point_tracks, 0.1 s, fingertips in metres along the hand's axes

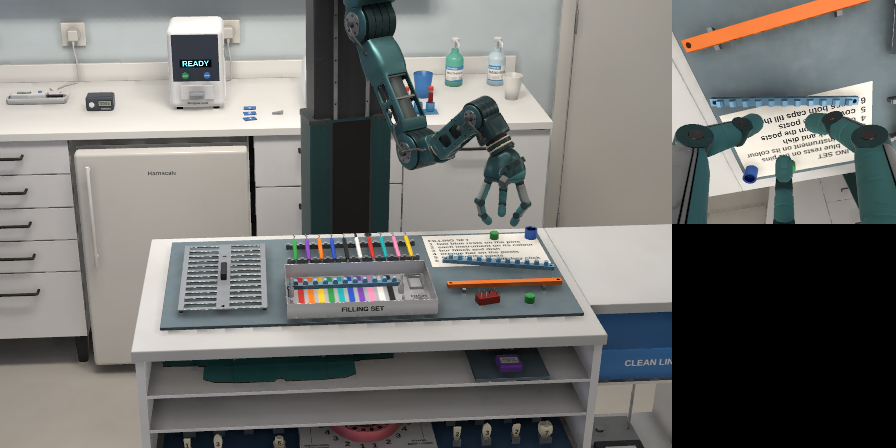R 377 -18 2495, 0 91 41, -77 -26 58, 48, tips 0 -32 153, 28 16 153, -28 16 153. Base. Camera 1139, 0 -91 -41
0: (503.9, 165.9, 2.446)
1: (513.4, 219.0, 2.475)
2: (487.8, 211.5, 2.514)
3 thumb: (0.000, -0.032, 0.153)
4 index: (0.028, 0.016, 0.153)
5 middle: (-0.028, 0.016, 0.153)
base: (0.000, 0.000, 0.000)

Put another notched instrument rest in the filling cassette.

0: (503.2, 175.9, 2.456)
1: (512.7, 228.7, 2.485)
2: (487.2, 221.1, 2.524)
5 middle: (-0.029, 0.016, 0.153)
